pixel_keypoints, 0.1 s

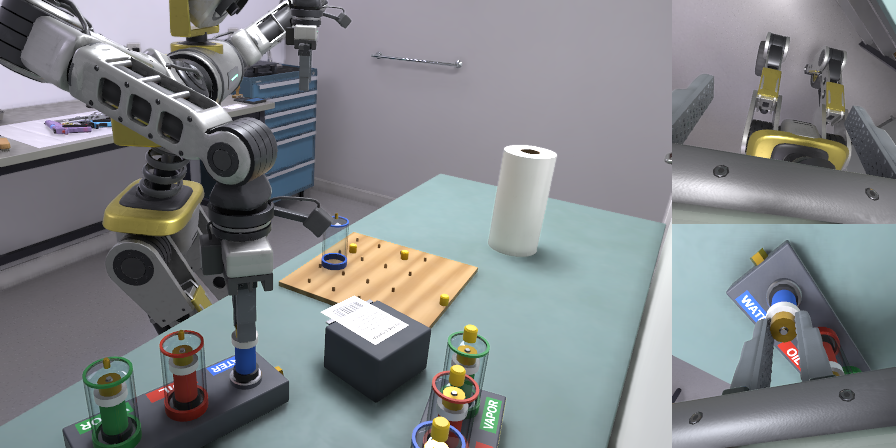R -107 117 635, -4 92 39, 30 39 -87, 20. L -70 -326 1231, -5 92 39, 0 39 -92, 110. Base. Camera 476, 5 -92 -39

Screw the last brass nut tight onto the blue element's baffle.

R406508500409641487408655513 L470202500 B500500500
